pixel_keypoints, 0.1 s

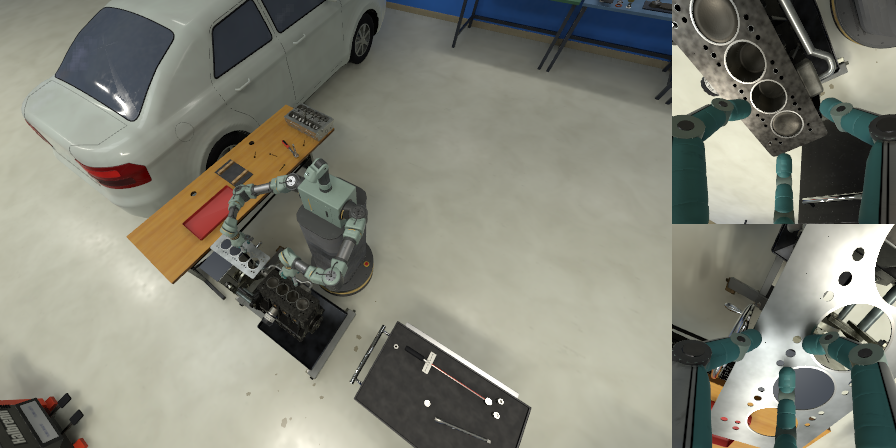R -578 144 1772, 9 49 87, -57 74 -36, 41, tips 0 -33 145, 22 16 144, -21 16 144. L -253 314 1635, -1 61 79, 57 -64 51, 73, tips 0 47 146, 38 -22 146, -37 -21 146. Base. Camera 2515, -9 -49 -87

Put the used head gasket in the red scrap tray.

R398520500408529498403537501t500512496i490491495m510491495 L454567517461571519450591514t500504500i506497500m493496500 B500500500
